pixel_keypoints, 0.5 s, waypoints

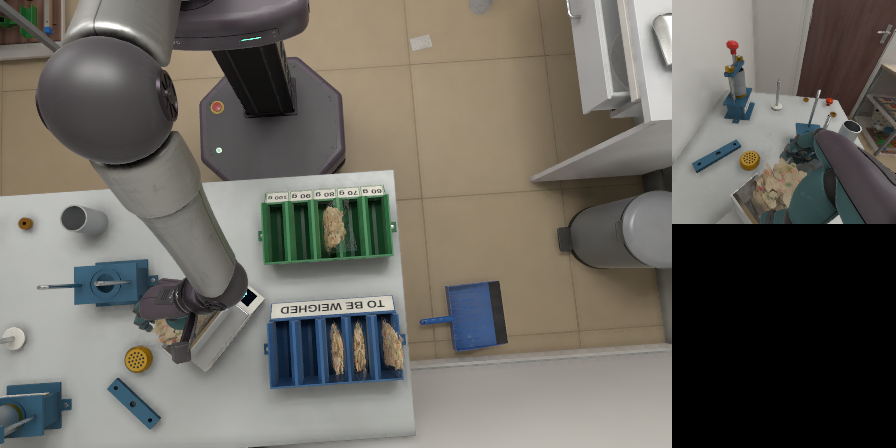R -305 192 825, -11 57 81, -98 -22 2, 61, tips 15 8 125, 21 85 126, 4 83 126, -12 82 123, -29 86 110. Base. Camera 1037, 0 -10 -99

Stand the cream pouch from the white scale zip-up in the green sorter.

R312605486347656491302630492t500497500i500504499m500507499r500507498l502505498 B500500500
